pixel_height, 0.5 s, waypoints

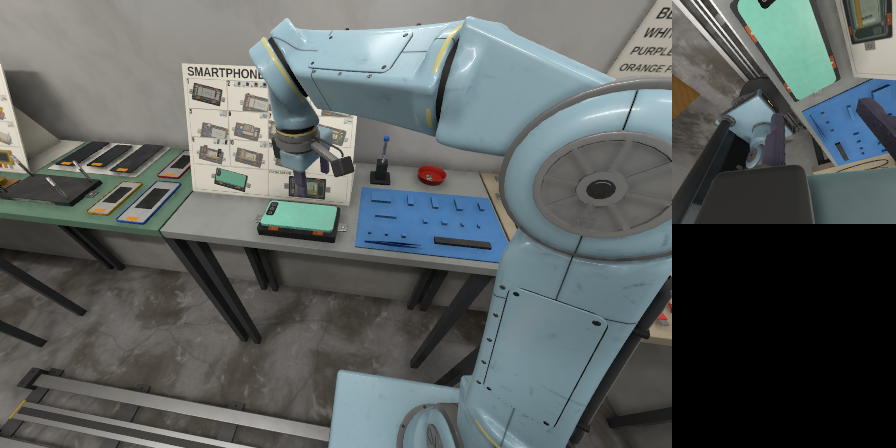R -59 286 369, 0 100 0, 47 -1 88, 72. Base. Head 8 46. Camera 426, 0 72 70, 100 0 0

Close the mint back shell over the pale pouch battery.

done
